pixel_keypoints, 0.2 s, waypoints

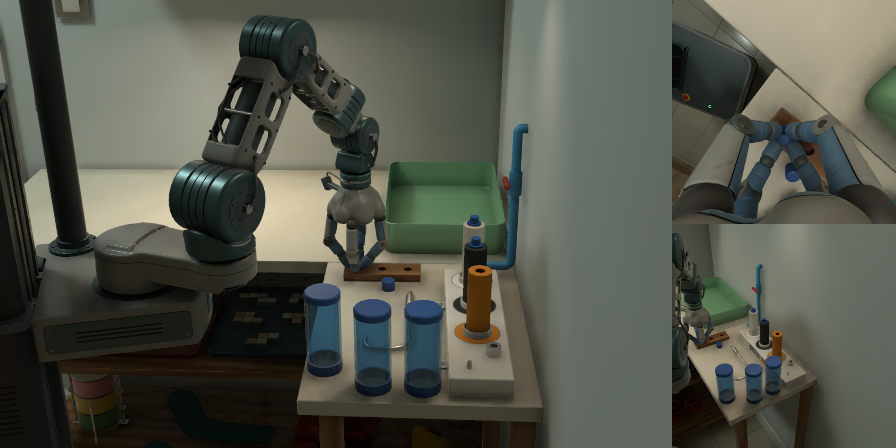R 41 71 1785, 2 92 40, 98 5 -17, 12, tips 0 -16 156, 16 0 156, 0 15 156, -15 0 156. Base. Camera 812, -3 -92 -40

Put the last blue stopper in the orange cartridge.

R519470500515554500525554501t500505498i490500496m500492496r509500496 B500500500
